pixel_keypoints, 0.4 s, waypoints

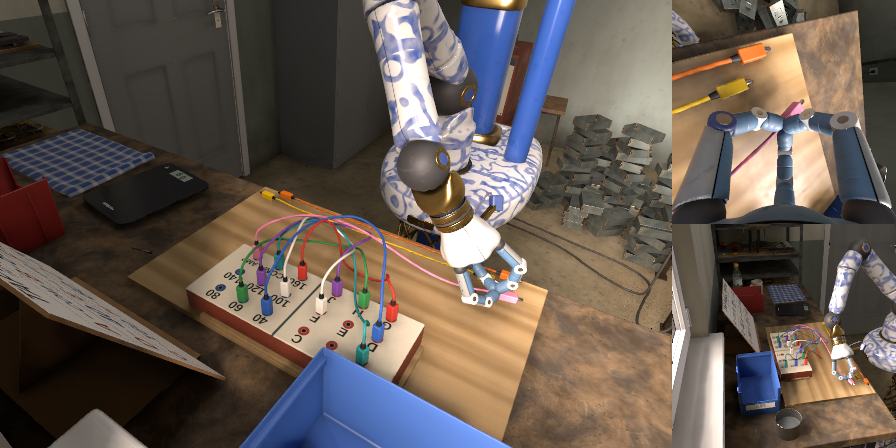R 259 112 691, 54 78 32, 12 31 -94, 2, tips 0 -9 132, 6 4 129, -8 6 133. Base. Camera 521, 3 -82 -58

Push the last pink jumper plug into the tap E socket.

R628515499658597495663604501t500505497i497498498m507494494 B500500500
